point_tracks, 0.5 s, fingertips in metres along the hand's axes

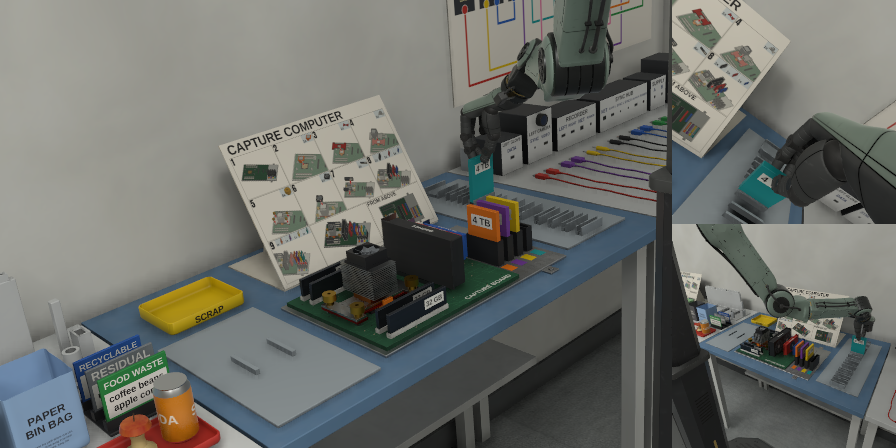R 313 -153 1897, 2 89 46, -64 -34 69, 5, tips 19 43 148, 31 66 150, 8 67 150, -13 50 69. Base. Camera 1493, -11 -93 -36
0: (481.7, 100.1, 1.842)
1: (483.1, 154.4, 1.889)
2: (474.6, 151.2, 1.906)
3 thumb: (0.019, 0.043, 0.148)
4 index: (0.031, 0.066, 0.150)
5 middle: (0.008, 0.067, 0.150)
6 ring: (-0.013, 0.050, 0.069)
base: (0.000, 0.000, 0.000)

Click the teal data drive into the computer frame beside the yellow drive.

0: (483.8, 95.8, 1.795)
1: (486.0, 151.5, 1.840)
2: (480.8, 148.5, 1.857)
3 thumb: (0.021, 0.057, 0.144)
4 index: (0.029, 0.057, 0.147)
5 middle: (0.008, 0.061, 0.147)
6 ring: (-0.013, 0.052, 0.067)
